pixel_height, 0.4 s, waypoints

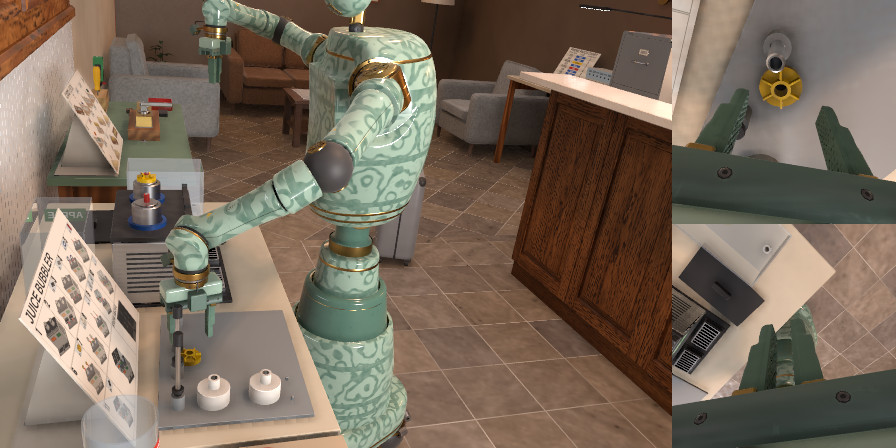R -334 331 1846, 0 100 0, 34 0 94, 14. L -221 692 1029, 1 100 0, 86 -1 51, 62. Base. Camera 762, 4 38 92, 99 -10 0

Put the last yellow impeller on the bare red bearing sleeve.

R214078431 L189353022499501501500 B500500500
